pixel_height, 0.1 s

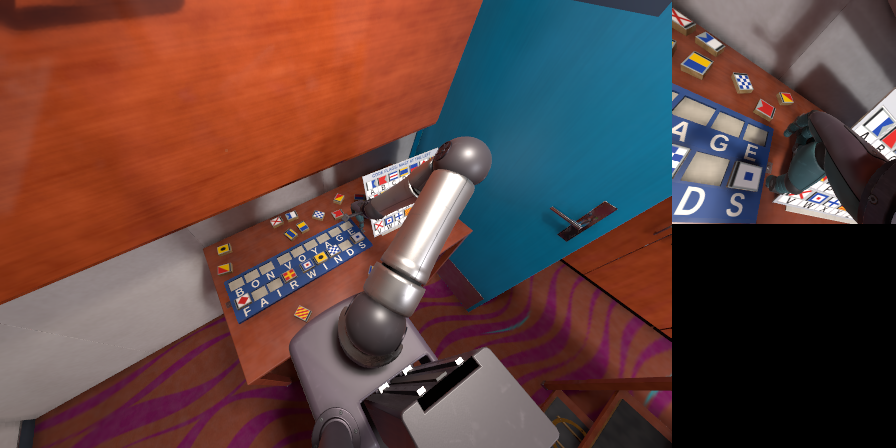R 94 792 602, 5 100 3, -33 -1 94, 46, tips 15 5 124, 15 88 126, 6 44 74, -10 41 66, -21 39 59. Base. Camera 901, 0 81 59, 100 0 0

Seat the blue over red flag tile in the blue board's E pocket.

R345207119504491496499t500499500i500500499m500500500r500500500l500501499 B500500500
